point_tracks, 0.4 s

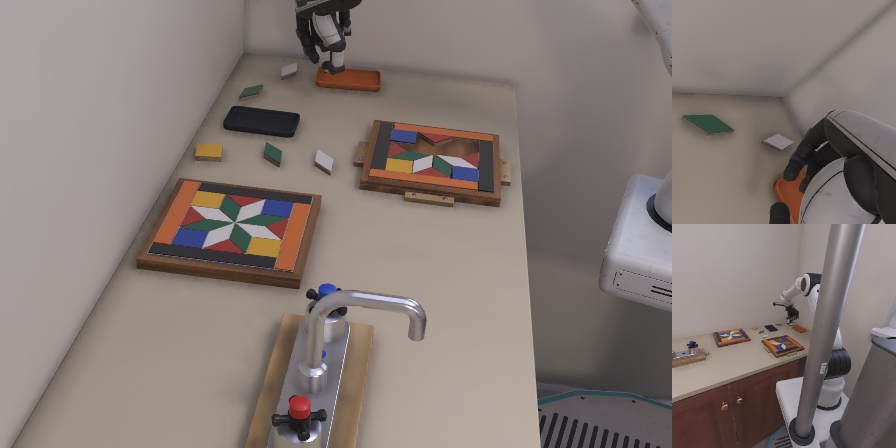R -26 -302 1786, 6 81 59, -48 -49 72, 15, tips 24 41 154, 25 93 156, 9 62 105, -14 57 93, -30 56 84. Base. Camera 768, 7 -84 -54
0: (317.4, 8.4, 1.716)
1: (326.1, 70.3, 1.774)
2: (317.5, 63.6, 1.799)
3: (0.024, 0.041, 0.154)
4: (0.025, 0.093, 0.156)
5: (0.009, 0.062, 0.105)
6: (-0.014, 0.057, 0.093)
7: (-0.030, 0.056, 0.084)
base: (0.000, 0.000, 0.000)

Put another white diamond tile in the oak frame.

0: (288.3, 3.9, 1.777)
1: (300.3, 61.6, 1.844)
2: (288.8, 55.7, 1.865)
4: (0.024, 0.093, 0.156)
5: (0.009, 0.062, 0.106)
6: (-0.014, 0.057, 0.094)
7: (-0.030, 0.055, 0.085)
